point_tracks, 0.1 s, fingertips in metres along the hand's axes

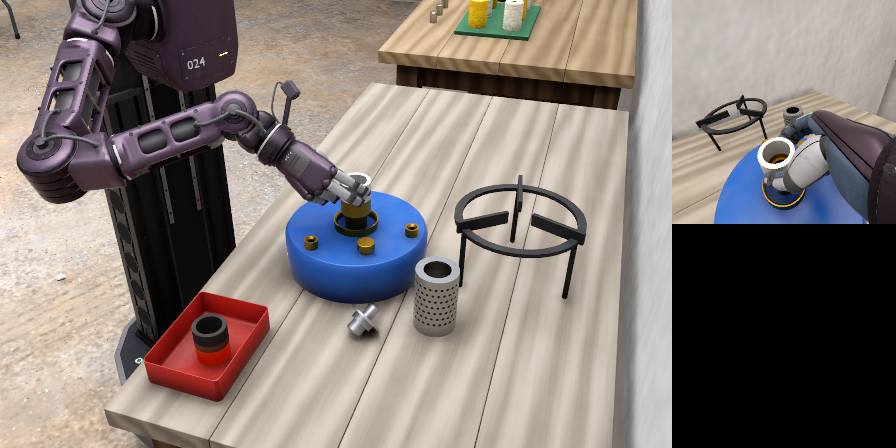R 26 -54 1047, 70 36 61, 42 49 -77, 39, tips 14 13 105, 21 64 105, 5 64 105, -9 36 47, -18 35 43. Base. Camera 1474, -3 -83 -55
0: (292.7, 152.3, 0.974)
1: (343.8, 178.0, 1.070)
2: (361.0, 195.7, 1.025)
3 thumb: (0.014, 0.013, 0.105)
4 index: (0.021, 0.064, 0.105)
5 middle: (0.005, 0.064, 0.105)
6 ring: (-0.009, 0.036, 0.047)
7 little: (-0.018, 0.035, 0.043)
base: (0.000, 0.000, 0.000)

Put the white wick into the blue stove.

0: (294.6, 166.0, 0.986)
1: (346.7, 192.4, 1.077)
2: (359.5, 206.2, 1.043)
3 thumb: (0.015, 0.047, 0.094)
4 index: (0.019, 0.049, 0.102)
5 middle: (0.004, 0.048, 0.100)
